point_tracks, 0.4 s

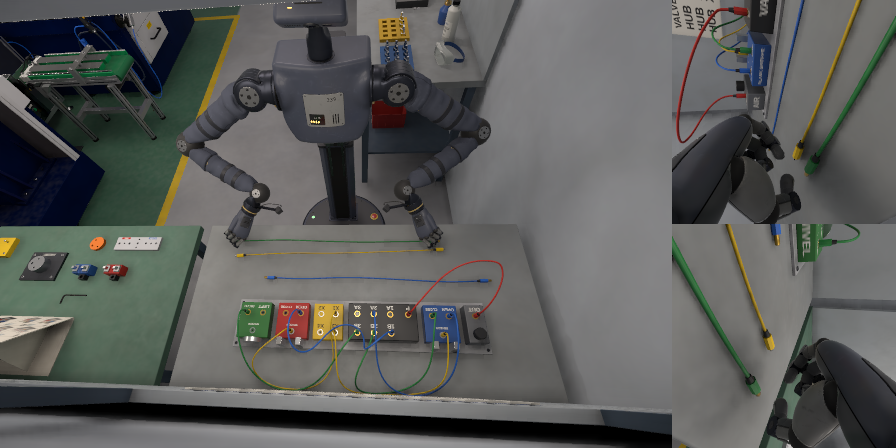R -399 51 1167, -68 34 65, -2 87 -48, 10, tips 18 29 106, 18 65 108, 7 43 74, -10 40 66, -21 39 60. L 366 48 1103, 74 36 57, 4 -87 49, 10, tips 18 -29 106, 18 -64 108, 6 -44 74, -10 -40 66, -21 -39 59. Base. Camera 1053, -8 -49 -87
0: (247.8, 225.7, 1.089)
1: (233.5, 232.6, 1.174)
2: (232.1, 239.5, 1.160)
3: (0.018, 0.029, 0.106)
4: (0.018, 0.065, 0.108)
5: (0.007, 0.043, 0.074)
6: (-0.010, 0.040, 0.066)
7: (-0.021, 0.039, 0.060)
10: (415.0, 224.6, 1.034)
11: (433.5, 232.5, 1.110)
12: (434.5, 239.7, 1.096)
13: (0.018, -0.029, 0.106)
14: (0.018, -0.064, 0.108)
15: (0.006, -0.044, 0.074)
16: (-0.010, -0.040, 0.066)
17: (-0.021, -0.039, 0.059)
base: (0.000, 0.000, 0.000)

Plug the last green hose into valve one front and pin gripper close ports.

0: (251.9, 229.6, 1.123)
1: (237.5, 237.0, 1.207)
2: (236.5, 243.8, 1.192)
10: (414.5, 229.8, 1.065)
11: (432.5, 237.0, 1.141)
12: (433.5, 244.1, 1.127)
13: (0.018, -0.029, 0.107)
